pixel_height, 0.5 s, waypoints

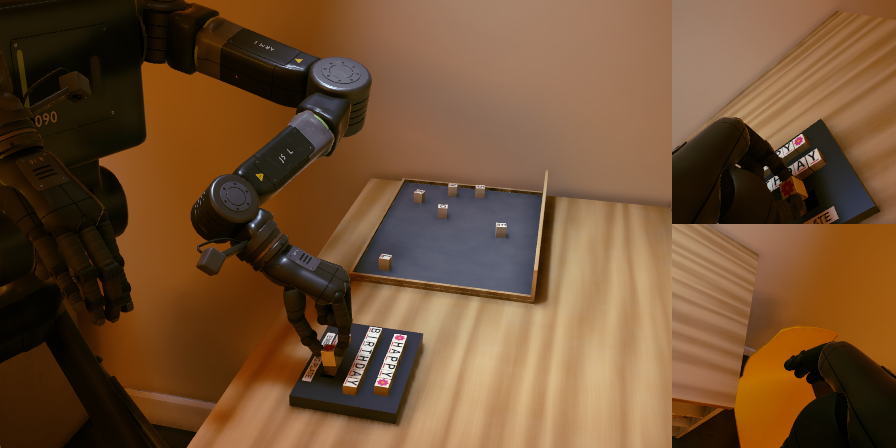R -252 375 695, 0 100 0, 81 0 -59, 96, tips 15 -12 123, 21 106 124, 4 106 125, -13 107 122, -28 104 102. L -8 561 874, 19 98 -5, -94 20 26, 5, tips 15 -32 124, 16 -60 125, 7 -45 63, -10 -43 56, -22 -42 50. Base. Camera 619, 0 41 91, 100 0 0

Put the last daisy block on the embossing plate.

R079285244500500500500 L323357041500498496495t501487496i502513496r499500501l500500500 B500500500
